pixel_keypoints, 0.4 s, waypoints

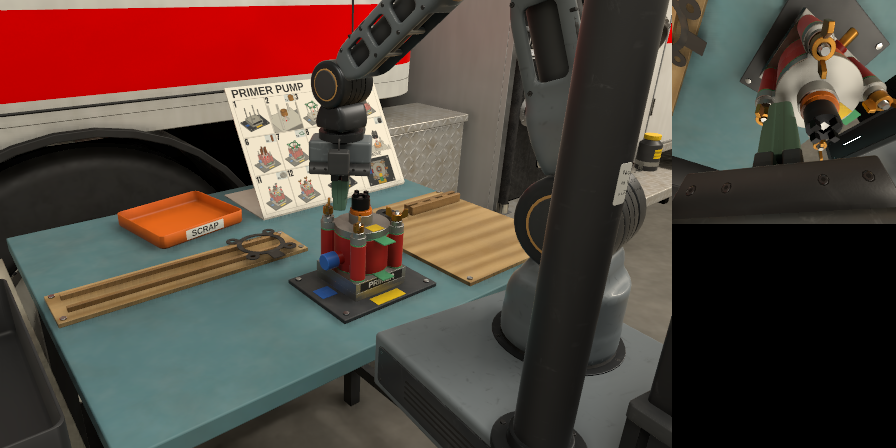R 7 -40 911, -1 92 39, 100 5 -9, 0. Base. Camera 466, 1 -92 -39

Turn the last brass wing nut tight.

R488361471482470473494471473 B500500500
